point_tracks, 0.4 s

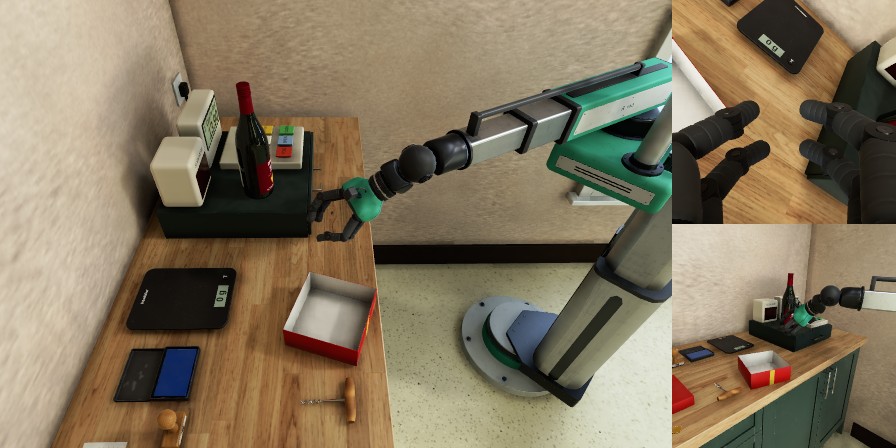R -34 4 904, -78 50 38, -45 -87 21, 30, tips 18 -26 146, 18 20 145, -18 20 145, -18 -20 145. Camera 811, 1 -71 -70
0: (364.0, 196.4, 0.859)
1: (324.7, 235.0, 0.899)
2: (314.5, 215.0, 0.909)
3: (0.018, -0.026, 0.146)
4: (0.018, 0.020, 0.145)
5: (-0.018, 0.020, 0.145)
6: (-0.018, -0.020, 0.145)

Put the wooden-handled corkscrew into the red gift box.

0: (376.6, 229.6, 0.797)
1: (338.3, 270.9, 0.847)
2: (322.2, 247.6, 0.847)
3: (0.018, -0.027, 0.147)
4: (0.018, 0.027, 0.146)
5: (-0.018, 0.027, 0.147)
6: (-0.018, -0.027, 0.147)
